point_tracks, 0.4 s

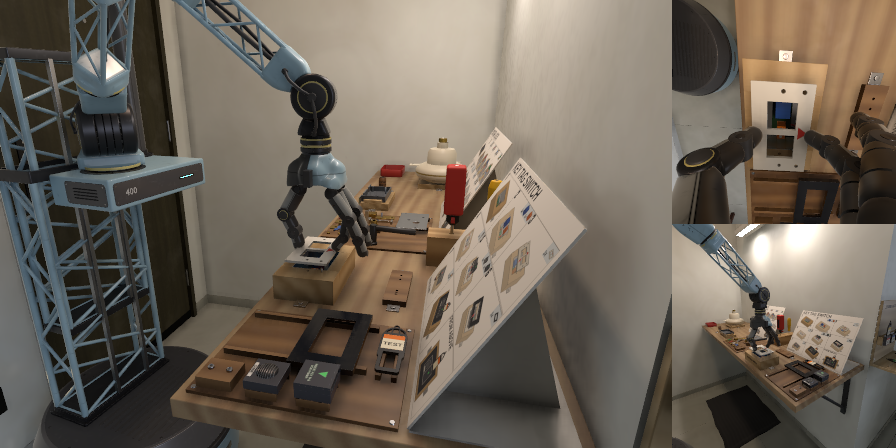R -36 31 871, 1 95 30, 97 6 -23, 56, tips 0 -42 176, 30 95 176, 0 38 178, -30 97 176. Base. Camera 384, -1 -95 -30
0: (315.8, 180.0, 0.835)
1: (299.4, 236.7, 0.880)
2: (335.4, 239.4, 0.862)
3: (0.000, -0.042, 0.176)
4: (0.030, 0.095, 0.176)
5: (0.000, 0.038, 0.178)
6: (-0.030, 0.097, 0.176)
base: (0.000, 0.000, 0.000)

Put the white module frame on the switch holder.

0: (316.2, 181.4, 0.837)
1: (303.4, 238.1, 0.881)
2: (332.2, 240.3, 0.866)
3: (0.000, -0.032, 0.174)
5: (0.000, 0.025, 0.175)
